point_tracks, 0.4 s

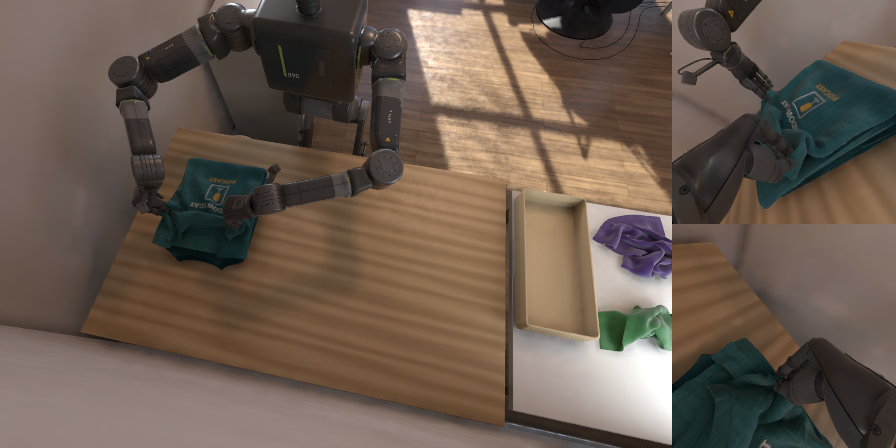R -543 -41 1076, 22 38 90, -97 15 18, 0, tips 15 40 125, 23 53 126, 2 49 126, -12 47 121, -28 49 109. L -284 -26 1046, -10 37 92, 97 23 2, 0, tips 16 -37 125, 22 -52 126, 5 -52 126, -12 -47 121, -27 -49 109. Base. Camera 1070, -1 -40 -92
0: (132.5, 192.1, 0.968)
1: (164.2, 209.2, 1.074)
2: (158.5, 210.2, 1.077)
3: (0.015, 0.040, 0.125)
4: (0.023, 0.053, 0.126)
5: (0.002, 0.049, 0.126)
6: (-0.012, 0.047, 0.121)
7: (-0.028, 0.049, 0.109)
10: (235.0, 196.9, 0.935)
11: (244.7, 215.1, 1.046)
12: (238.3, 213.6, 1.045)
13: (0.016, -0.037, 0.125)
14: (0.022, -0.052, 0.126)
15: (0.005, -0.052, 0.126)
16: (-0.012, -0.047, 0.121)
17: (-0.027, -0.049, 0.109)
base: (0.000, 0.000, 0.000)

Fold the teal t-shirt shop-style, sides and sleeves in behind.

0: (129.9, 188.6, 0.957)
1: (162.2, 206.1, 1.063)
2: (156.5, 207.2, 1.067)
3: (0.020, 0.077, 0.104)
4: (0.019, 0.028, 0.115)
5: (0.005, 0.039, 0.120)
10: (236.8, 198.6, 0.951)
11: (246.1, 216.4, 1.062)
12: (239.8, 214.9, 1.062)
13: (0.020, -0.076, 0.105)
14: (0.019, -0.029, 0.115)
15: (0.005, -0.039, 0.120)
